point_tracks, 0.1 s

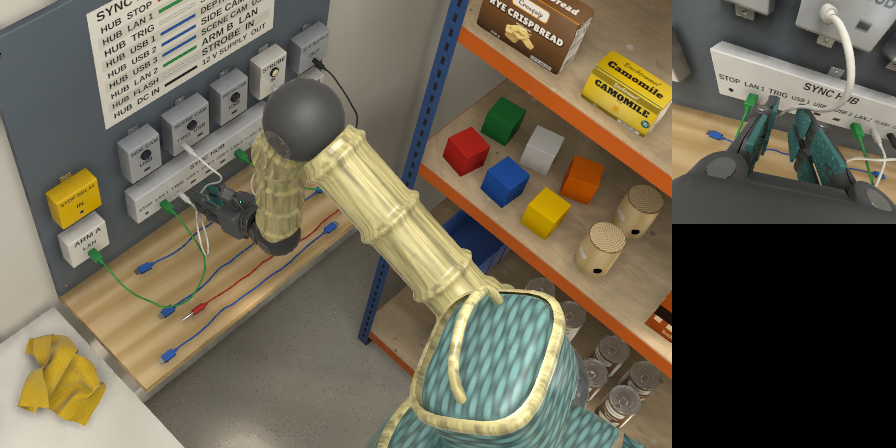R -268 -54 1826, -69 -31 66, 70 -55 47, 24. Base. Camera 1696, 11 -56 -82
0: (241.6, 214.7, 1.747)
1: (198.0, 202.7, 1.816)
2: (214.1, 191.5, 1.837)
base: (0.000, 0.000, 0.000)

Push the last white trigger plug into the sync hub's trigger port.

0: (232.1, 213.2, 1.753)
1: (188.9, 201.4, 1.822)
2: (205.1, 190.2, 1.843)
